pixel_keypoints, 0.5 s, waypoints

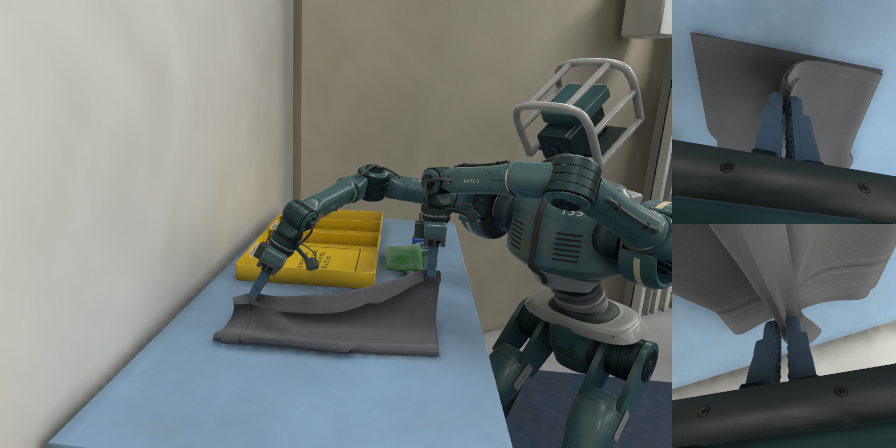R -189 160 1241, -50 85 13, -8 11 -99, 8. L 219 107 1232, -4 97 23, -16 22 -96, 5. Base. Camera 555, 2 -96 -26

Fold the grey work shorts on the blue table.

R442542521419607509417609515 L595517538592592543592588537 B500500500
